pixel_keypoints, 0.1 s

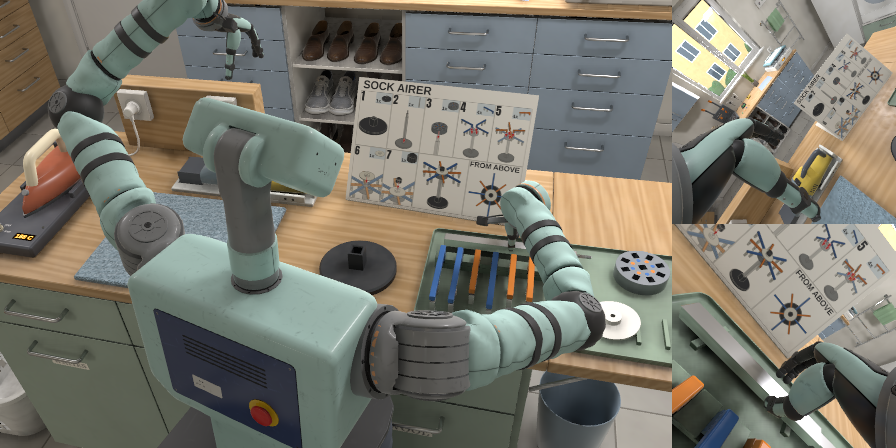R 381 36 1418, 7 77 64, 26 -63 73, 28, tips 13 20 104, 18 59 105, 4 61 105. L -177 -309 1258, 7 77 63, -48 58 -65, 81, tips 13 10 103, 18 -89 104, 3 -90 105. Base. Camera 1879, -7 -77 -64

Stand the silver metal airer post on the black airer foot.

R679464504673540503674516506t500498500i500501500m500500500
